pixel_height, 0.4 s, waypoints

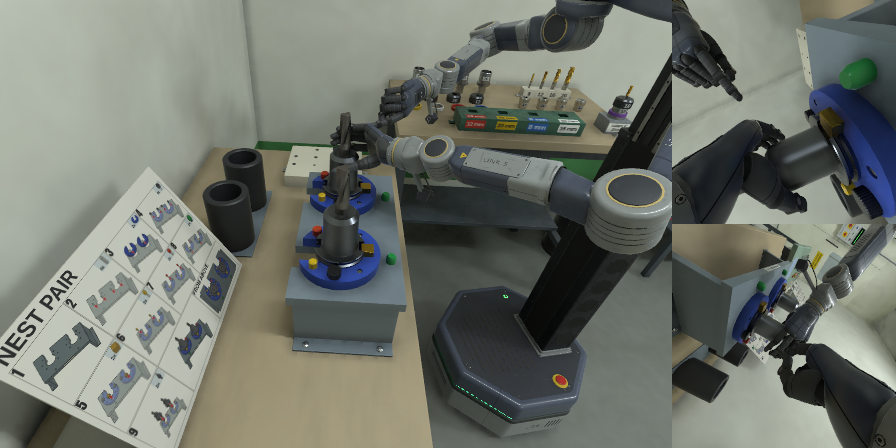R 100 380 910, -98 17 1, -1 0 -100, 0, tips 32 78 94, 29 110 121, 5 40 63, -10 38 59, -22 37 55. L 17 425 743, -96 30 2, -1 3 -100, 88, tips 15 4 124, 21 -99 125, 3 -99 125, -13 -100 122, -28 -100 105. Base. Camera 656, 2 64 77, 100 -3 0

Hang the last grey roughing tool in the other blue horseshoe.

R370109277t501500500i500500500m500500500r499500500l500500500 L372149256500501501501t499501500i500500500m500500500r501500500l501500500 B500500500
